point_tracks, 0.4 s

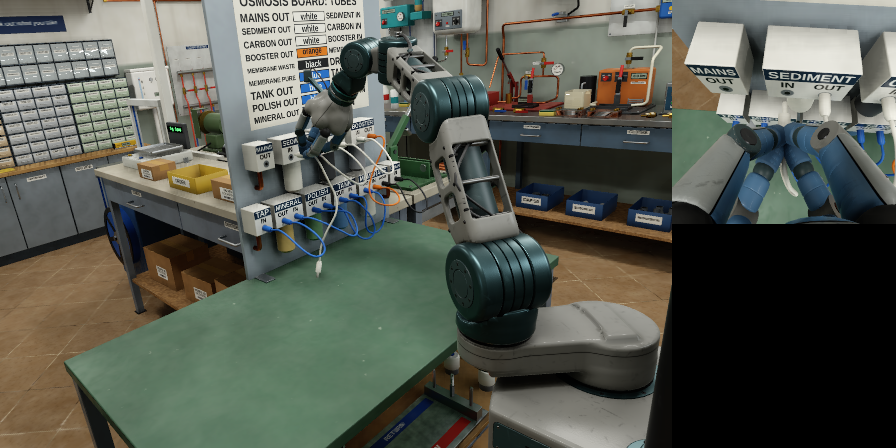R -63 -174 1131, -44 58 68, 90 31 32, 0, tips 0 -8 160, 11 0 160, 0 11 158, -12 0 158. Base. Camera 538, -8 -94 -34
0: (330.4, 109.9, 1.049)
1: (303.8, 146.5, 1.127)
2: (311.7, 149.7, 1.134)
3: (0.000, -0.008, 0.160)
4: (0.011, 0.000, 0.160)
5: (0.000, 0.011, 0.158)
6: (-0.012, 0.000, 0.158)
base: (0.000, 0.000, 0.000)

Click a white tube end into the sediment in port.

0: (329.8, 111.3, 1.051)
1: (303.1, 147.2, 1.131)
2: (310.9, 150.4, 1.137)
3: (0.000, 0.007, 0.152)
4: (-0.010, 0.000, 0.148)
5: (0.000, -0.005, 0.149)
6: (0.004, 0.000, 0.149)
